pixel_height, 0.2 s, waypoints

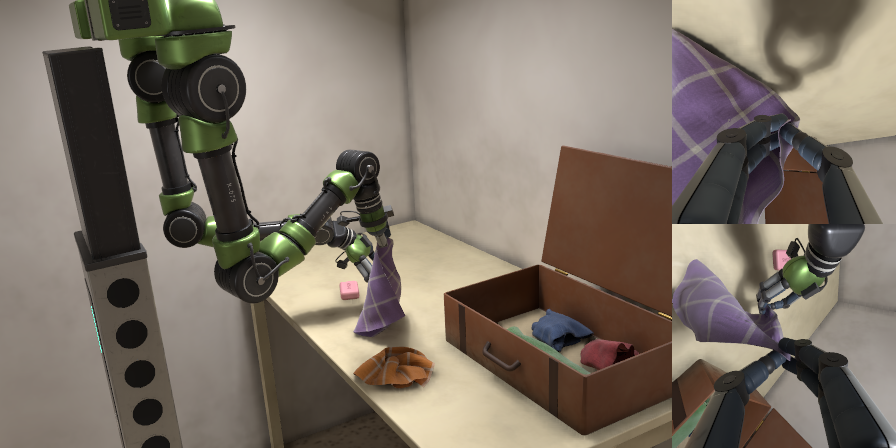R 65 545 1544, 19 68 71, -8 -70 70, 0, tips 0 -5 146, 12 3 147, -12 4 148. L 69 715 1651, 58 75 -33, 50 -1 86, 0, tips 0 4 146, 12 -5 147, -12 -5 148. Base. Camera 815, -3 31 95, 100 9 0

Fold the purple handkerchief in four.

R384235268490484490500t500519490i500485493m500485493 L380272119505501508500t500480489i500514493m500517492 B500500500
